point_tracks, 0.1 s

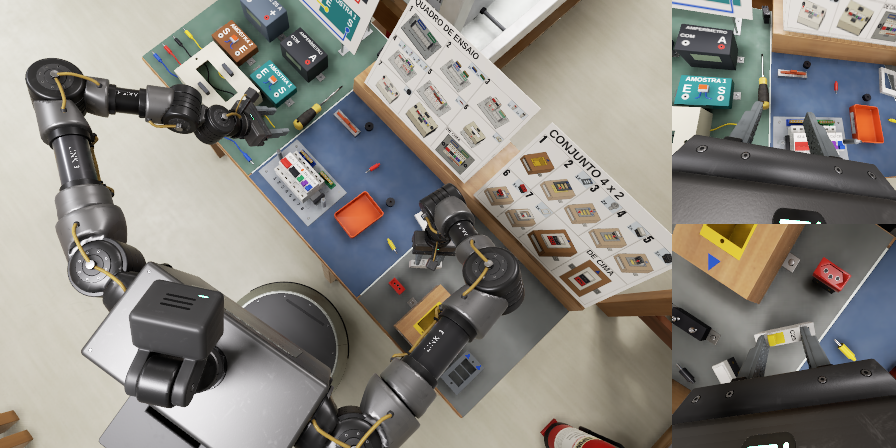R 255 101 1267, -1 53 85, -100 -5 2, 44. L -155 -270 1209, 61 -21 77, 52 84 -18, 58. Base. Camera 2184, 0 -21 -98
0: (435.5, 237.6, 1.165)
1: (438.6, 260.1, 1.266)
2: (415.3, 259.0, 1.267)
10: (241.9, 122.5, 1.117)
11: (283.8, 132.5, 1.202)
12: (269.3, 109.1, 1.216)
base: (0.000, 0.000, 0.000)

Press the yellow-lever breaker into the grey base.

0: (435.5, 237.7, 1.165)
1: (436.4, 260.0, 1.266)
2: (417.5, 259.1, 1.267)
